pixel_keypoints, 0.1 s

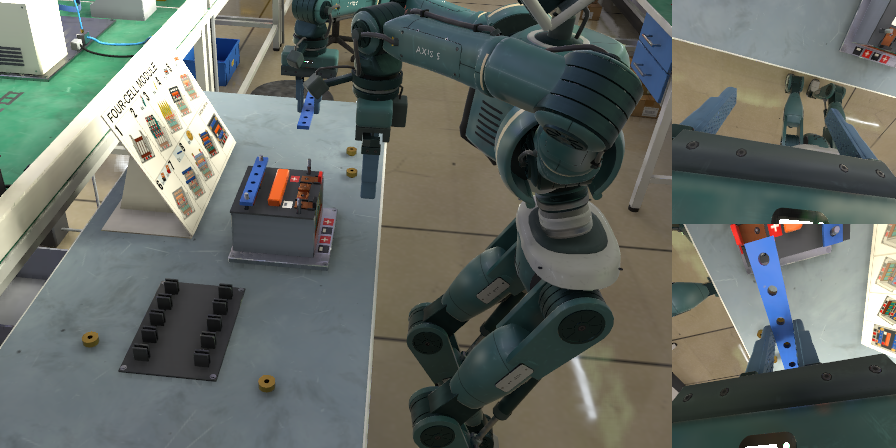R -57 -246 1413, -5 82 57, -99 -9 5, 23. L 49 -81 994, -4 82 57, 7 -56 82, 110. Base. Camera 824, 4 -82 -57

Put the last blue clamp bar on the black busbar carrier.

R473260460476346462467344461 L538303500533385500531451500 B500500500
